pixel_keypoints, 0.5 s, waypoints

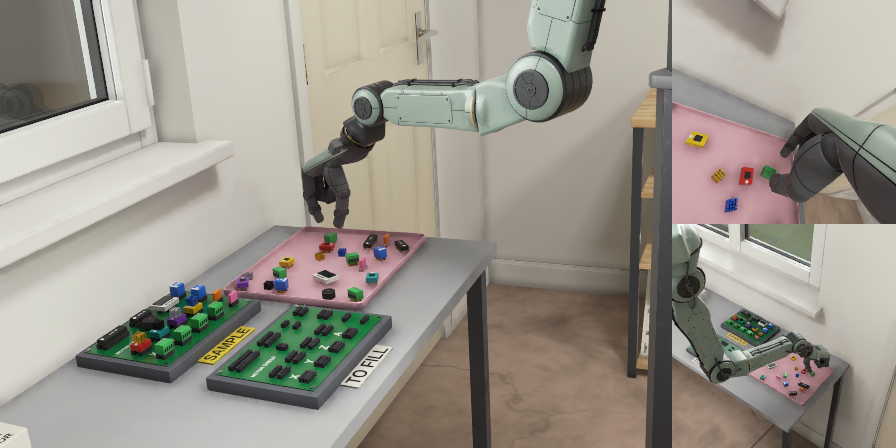R -15 -14 1664, 6 94 34, -70 -20 68, 18, tips 19 30 148, 20 82 150, 8 52 90, -13 49 79. Camera 576, -9 -94 -32

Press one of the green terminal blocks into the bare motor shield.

R490422502499514503489509501t500505500i500497500m500500500r500500500
